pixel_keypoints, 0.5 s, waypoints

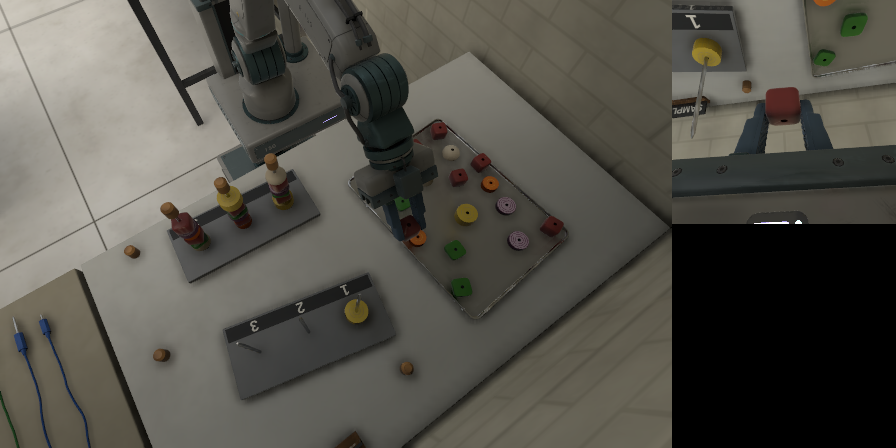R 117 4 583, 30 80 52, 87 -45 18, 31. Base. Camera 712, -1 -40 -92

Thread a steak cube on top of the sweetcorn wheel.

R519463360521580375550563372 B500500500
